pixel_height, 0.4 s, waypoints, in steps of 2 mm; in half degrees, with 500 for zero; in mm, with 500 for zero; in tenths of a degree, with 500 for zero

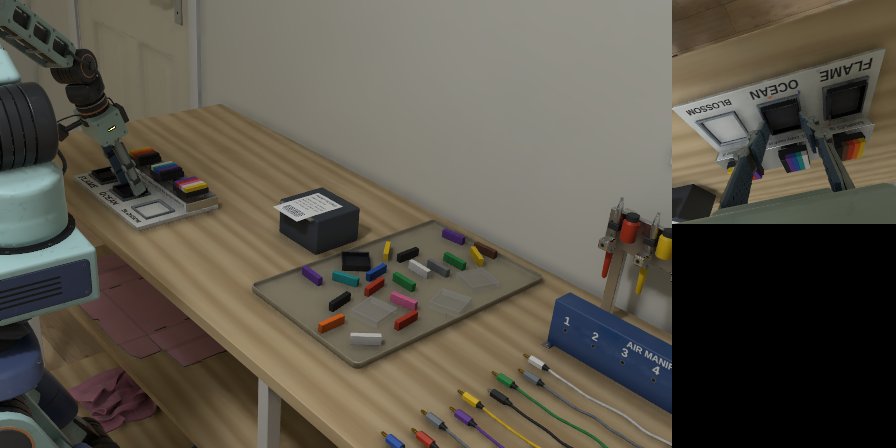R -399 731 1605, 27 93 23, -64 0 76, 52. Base. Camera 1533, 3 45 89, 100 -6 0

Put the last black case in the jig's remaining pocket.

R128178402500500500515
